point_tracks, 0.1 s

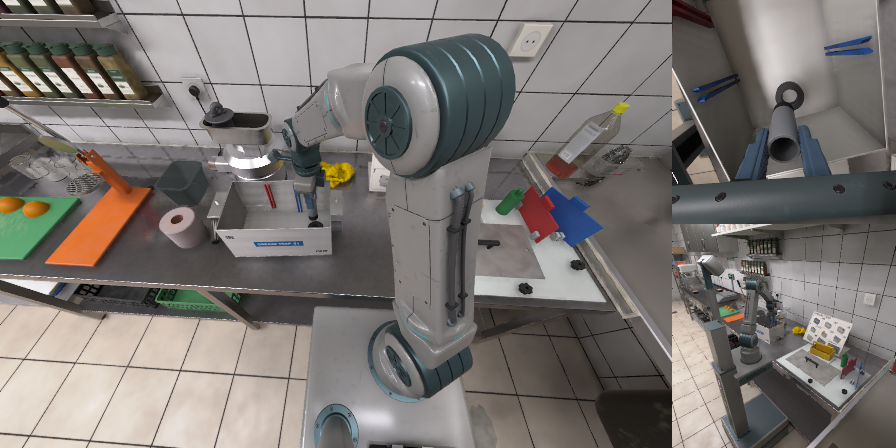R -73 -71 681, 0 58 81, 16 -80 57, 29. Base. Head 3 54. Camera 706, 0 -58 -81
0: (306.4, 168.3, 0.584)
1: (308.7, 205.6, 0.667)
2: (312.4, 193.4, 0.695)
base: (0.000, 0.000, 0.000)
head: (0.050, 0.948)

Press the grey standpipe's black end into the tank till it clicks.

0: (308.0, 175.7, 0.616)
1: (311.1, 206.8, 0.708)
2: (312.5, 201.9, 0.720)
